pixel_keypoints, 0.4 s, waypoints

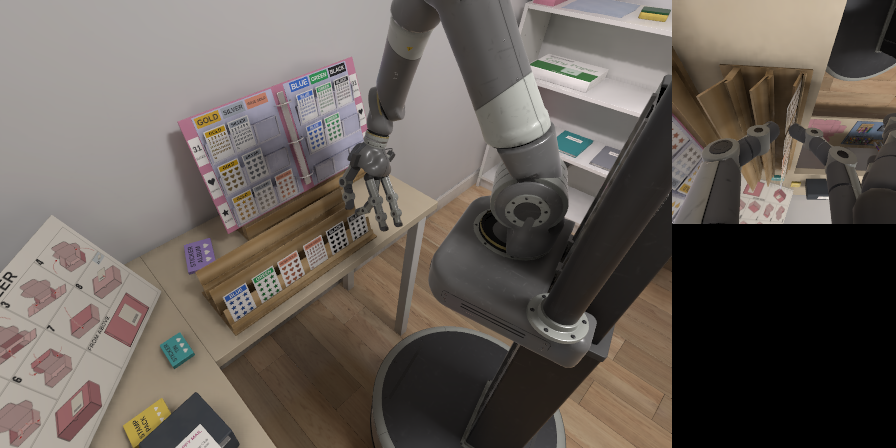R 52 -50 1048, -25 85 46, 67 50 -56, 12, tips 0 -18 176, 30 124 157, 0 17 178, -30 125 156. Base. Camera 1558, -3 -73 -68

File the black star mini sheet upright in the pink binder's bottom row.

R534426513516480514526490510t500500500i500500500m500500499r500500500 B500500500
